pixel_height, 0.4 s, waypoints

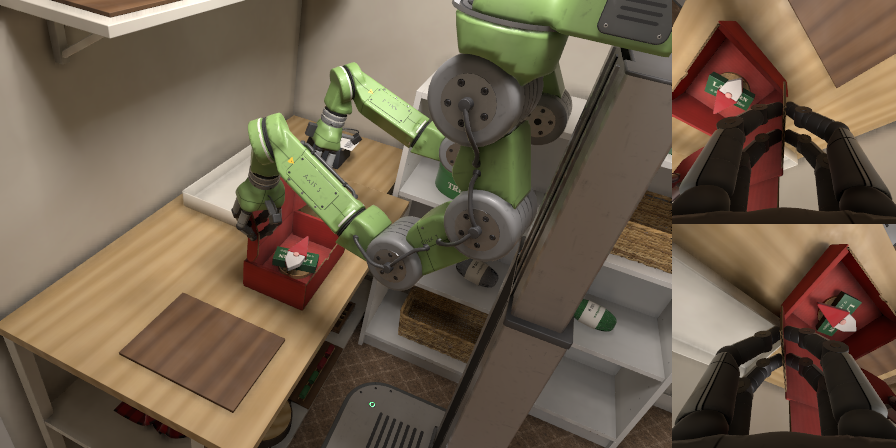R 19 655 1103, -24 97 -5, 27 2 -96, 0, tips 18 -8 146, 18 6 146, -18 7 146, -18 -6 146. L -92 657 853, -12 97 21, -90 -2 -43, 0, tips 19 6 146, 18 -7 145, -18 -7 147, -18 6 146. Base. Camera 854, 8 59 81, 99 -13 0

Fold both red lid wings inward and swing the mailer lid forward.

R312177196500536506500t500516492i500481490m500478488r500520489 L261228194505465504500t500484491i500519490m500523488r500480489 B500500500
